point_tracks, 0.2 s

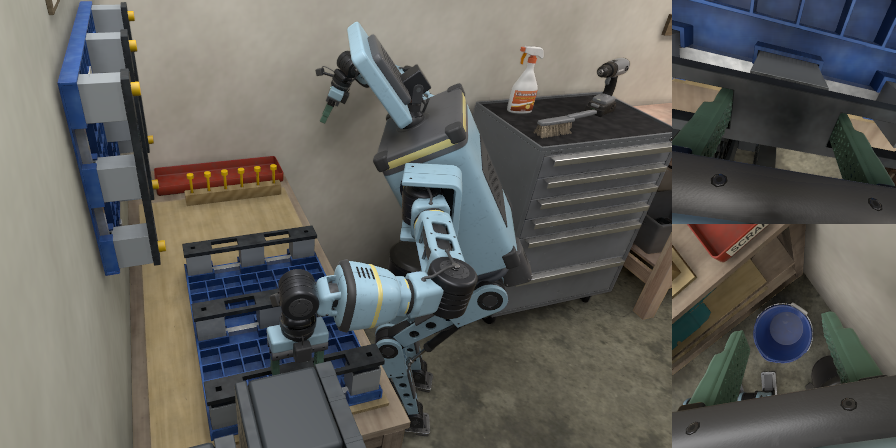R -40 -392 1913, -42 73 54, 11 -55 83, 61. L -79 301 1075, -5 83 55, 95 -13 29, 75. Base. Camera 974, 5 -83 -56
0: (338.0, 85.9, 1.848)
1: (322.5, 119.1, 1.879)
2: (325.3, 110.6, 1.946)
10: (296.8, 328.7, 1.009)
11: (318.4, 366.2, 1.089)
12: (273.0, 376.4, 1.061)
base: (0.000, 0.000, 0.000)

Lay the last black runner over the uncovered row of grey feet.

0: (337.9, 85.9, 1.848)
1: (322.4, 119.0, 1.879)
2: (325.2, 110.5, 1.946)
10: (296.7, 333.2, 1.015)
11: (315.9, 370.6, 1.094)
12: (275.5, 379.8, 1.069)
